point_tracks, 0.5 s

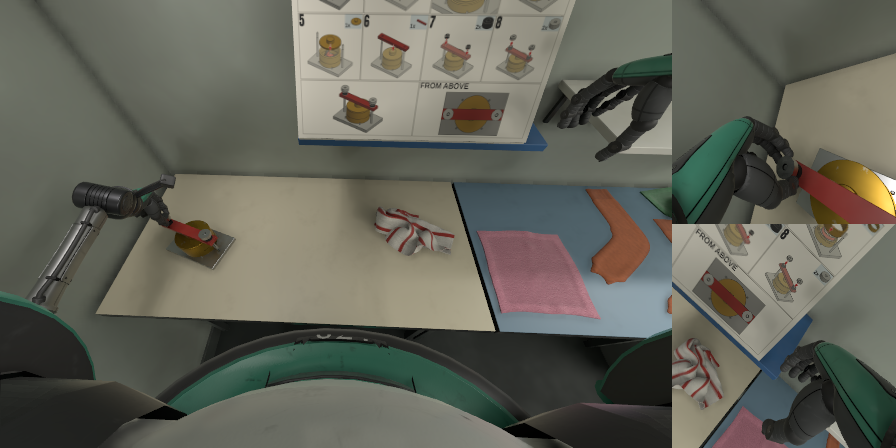R 394 -139 378, -1 55 83, -14 -83 54, 65, tips 15 7 124, 21 86 126, 4 86 125, -13 87 122, -28 89 109. L -471 -17 657, -1 56 83, 55 70 -46, 21, tips 15 -30 124, 24 -66 125, 6 -65 125, -10 -41 61, -21 -40 54. Base. Head 2 55. Camera 1431, 0 -55 -83
0: (676.9, 45.1, 0.278)
1: (605.9, 152.2, 0.355)
2: (567.7, 118.4, 0.401)
3: (0.015, 0.007, 0.124)
4: (0.021, 0.086, 0.126)
5: (0.004, 0.086, 0.125)
6: (-0.013, 0.087, 0.122)
7: (-0.028, 0.089, 0.109)
10: (132.0, 186.8, 0.557)
11: (164.1, 222.1, 0.647)
12: (160.9, 211.7, 0.666)
13: (0.015, -0.030, 0.124)
14: (0.024, -0.066, 0.125)
15: (0.006, -0.065, 0.125)
16: (-0.010, -0.041, 0.061)
17: (-0.021, -0.040, 0.054)
base: (0.000, 0.000, 0.000)
head: (0.038, 0.968)

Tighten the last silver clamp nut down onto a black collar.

0: (676.7, 45.4, 0.278)
1: (605.9, 152.4, 0.355)
2: (567.8, 118.6, 0.402)
3: (0.015, 0.006, 0.124)
7: (-0.028, 0.089, 0.110)
10: (131.9, 186.1, 0.556)
11: (159.2, 219.7, 0.649)
12: (166.4, 212.4, 0.663)
13: (0.017, -0.045, 0.119)
14: (0.023, -0.059, 0.123)
15: (0.005, -0.058, 0.123)
16: (-0.010, -0.041, 0.057)
17: (-0.021, -0.041, 0.052)
